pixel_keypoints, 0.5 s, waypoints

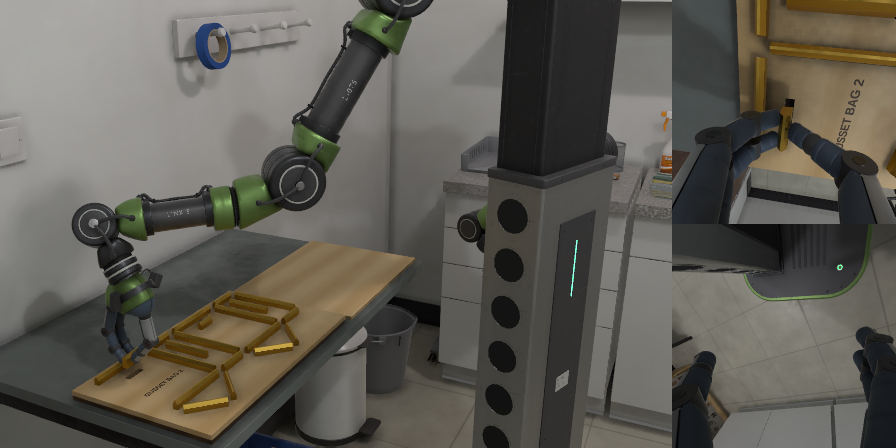R 435 218 1757, 20 97 11, -65 4 76, 126, tips 0 -75 146, 12 74 147, -12 74 147. L -359 227 1282, -9 93 36, 89 24 -39, 3, tips 0 11 143, 12 -10 146, -12 -10 146. Base. Camera 1484, -1 -95 -32

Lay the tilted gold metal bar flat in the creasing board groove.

R670562500i500500500m500500500 L298609502301702503293697502t500475486i500521489m500522489 B500500500
